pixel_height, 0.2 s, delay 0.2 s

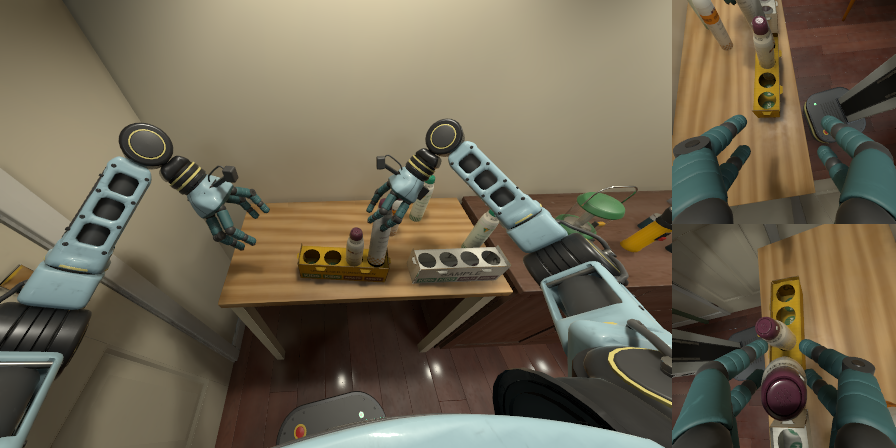R 104 405 387, -53 83 -19, 5 26 96, 30, tips 19 -24 131, 19 23 131, -19 28 132, -19 -28 132. L -186 373 328, 57 82 -6, -10 0 -100, 76, tips 19 46 131, 19 -46 132, -19 -46 131, -19 46 131. Base. Head -12 48. Camera 617, 0 75 67, 100 0 0

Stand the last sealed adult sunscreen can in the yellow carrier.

R376221197508500499501t500499499i500501500m500464485r500535485 L251225244500500500501t500500500i500500500m500500500
